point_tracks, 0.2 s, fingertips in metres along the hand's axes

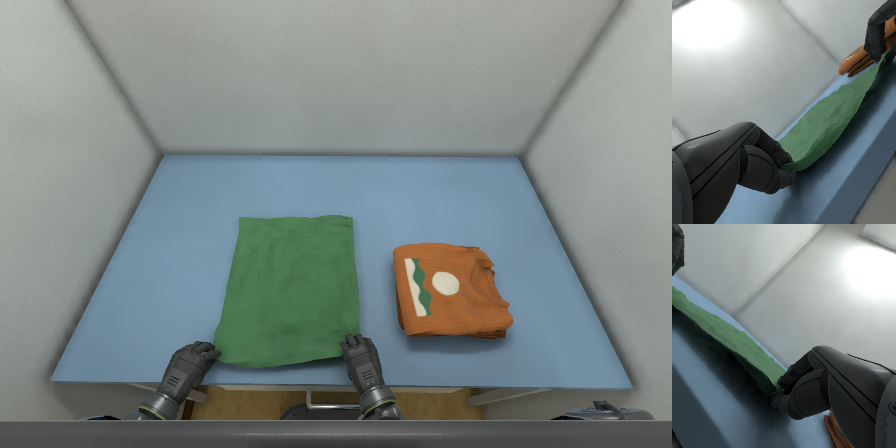R 22 265 640, -22 -5 97, -25 -96 -11, 0, tips 12 32 104, 18 45 106, 4 45 106, -11 42 102, -24 44 92. L -258 278 630, 19 3 98, -28 96 3, 0, tips 12 -32 105, 18 -43 105, 3 -41 105, -11 -42 102, -24 -43 92. Base. Head 0 54. Camera 1499, 0 -58 -81
0: (362.7, 376.8, 0.523)
1: (346.3, 350.1, 0.641)
2: (344.0, 341.6, 0.639)
3 thumb: (0.012, 0.032, 0.104)
4 index: (0.018, 0.045, 0.106)
5 middle: (0.004, 0.045, 0.106)
6 ring: (-0.011, 0.042, 0.102)
7 little: (-0.024, 0.044, 0.092)
10: (172.1, 382.4, 0.512)
11: (212.2, 358.7, 0.630)
12: (214.8, 349.7, 0.630)
13 thumb: (0.012, -0.032, 0.105)
14 index: (0.018, -0.043, 0.105)
15 middle: (0.003, -0.041, 0.105)
16 ring: (-0.011, -0.042, 0.102)
17 little: (-0.024, -0.043, 0.092)
base: (0.000, 0.000, 0.000)
head: (0.000, 0.951)

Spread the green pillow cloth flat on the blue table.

0: (362.8, 376.9, 0.523)
1: (347.6, 354.6, 0.642)
2: (342.9, 337.1, 0.638)
3 thumb: (0.012, 0.021, 0.104)
4 index: (0.018, 0.060, 0.106)
5 middle: (0.004, 0.056, 0.105)
6 ring: (-0.011, 0.057, 0.103)
7 little: (-0.024, 0.057, 0.092)
10: (171.9, 382.4, 0.512)
11: (210.8, 363.3, 0.630)
12: (216.0, 345.0, 0.629)
13 thumb: (0.012, -0.021, 0.104)
14 index: (0.017, -0.058, 0.105)
15 middle: (0.004, -0.054, 0.105)
16 ring: (-0.011, -0.053, 0.102)
17 little: (-0.024, -0.057, 0.092)
